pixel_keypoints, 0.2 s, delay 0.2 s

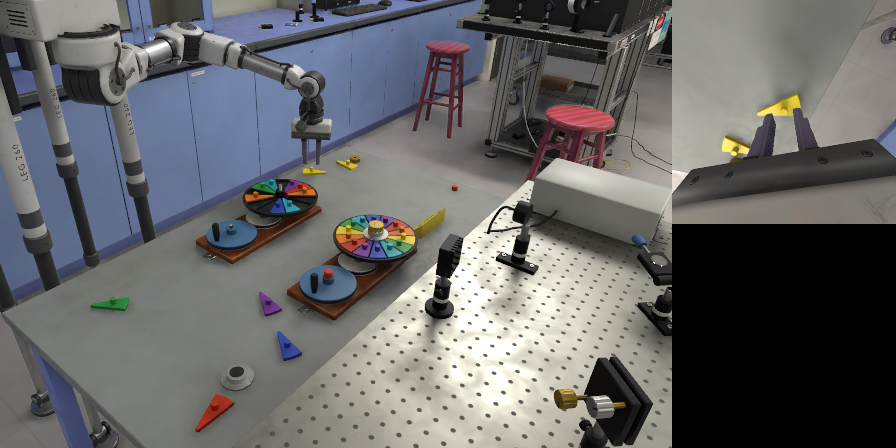R -72 -190 1559, -2 85 52, -100 -6 5, 26. Base. Camera 693, 2 -85 -52

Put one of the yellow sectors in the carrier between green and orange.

R475354506483411506467410506 B500500500
